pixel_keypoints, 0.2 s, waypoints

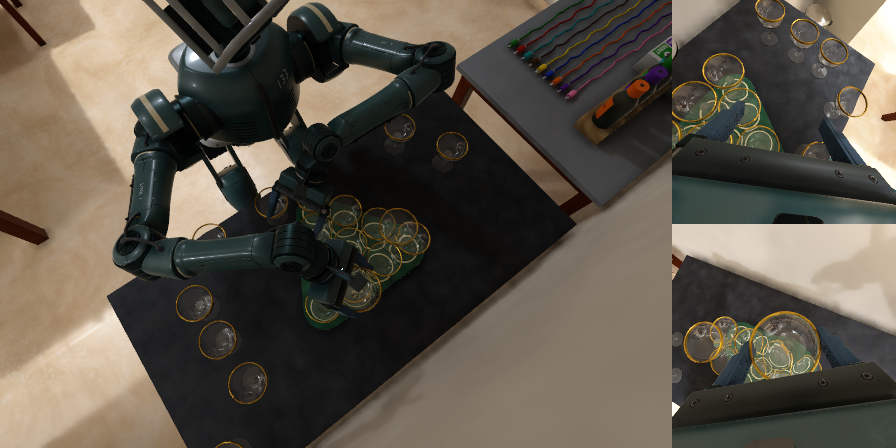R 46 128 740, 54 44 72, -30 90 -33, 86. L -99 1 863, -34 78 53, -87 -48 15, 104. Base. Camera 1044, 1 -33 -94

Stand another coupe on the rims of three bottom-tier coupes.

R494529481533525486524599487 L452440518414478519454525515 B500500500
